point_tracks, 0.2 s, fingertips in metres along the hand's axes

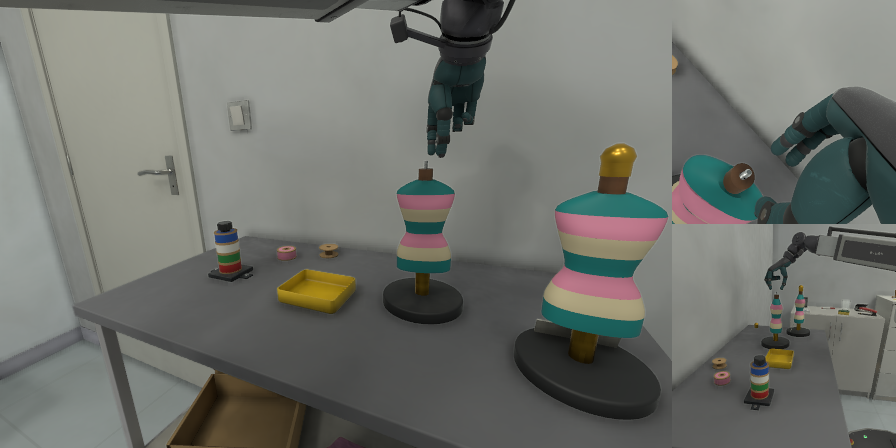R 169 -126 502, 1 97 26, 20 -26 95, 37, tips 15 22 122, 24 74 123, 6 74 123, -9 31 77, -18 32 70. Base. Camera 1094, -4 -97 -25
0: (444.1, 66.4, 0.471)
1: (440.1, 147.0, 0.475)
2: (435.9, 146.3, 0.529)
3 thumb: (0.015, 0.022, 0.122)
4 index: (0.024, 0.074, 0.123)
5 middle: (0.006, 0.074, 0.123)
6 ring: (-0.009, 0.031, 0.077)
7 little: (-0.018, 0.032, 0.070)
base: (0.000, 0.000, 0.000)

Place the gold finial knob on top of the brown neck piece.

0: (472.8, 74.0, 0.473)
1: (466.4, 154.2, 0.477)
2: (464.7, 152.6, 0.532)
3 thumb: (0.015, 0.020, 0.122)
5 middle: (0.006, 0.075, 0.123)
6 ring: (-0.008, 0.031, 0.078)
7 little: (-0.018, 0.033, 0.071)
